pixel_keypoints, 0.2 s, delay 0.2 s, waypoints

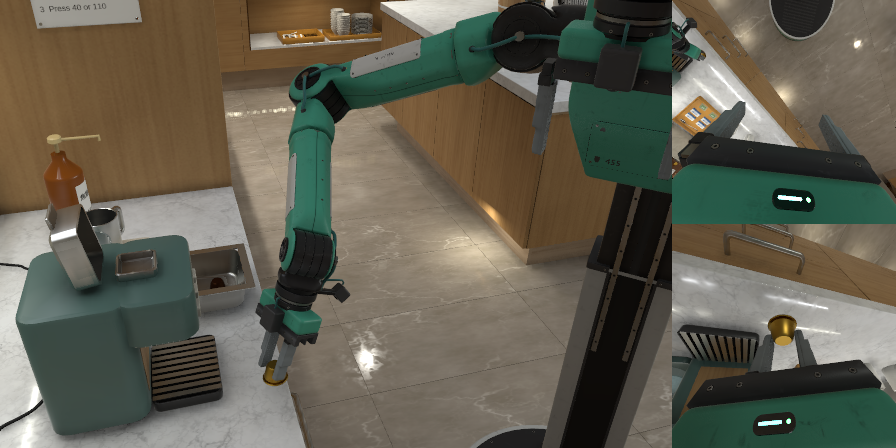R -107 240 1037, -30 92 26, 65 39 -65, 31. L 267 -72 617, 0 86 51, 87 25 -43, 110. Camera 825, 0 -86 -51

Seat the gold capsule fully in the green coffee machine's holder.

R445541448420636443426645462 L791211500833412500697373500
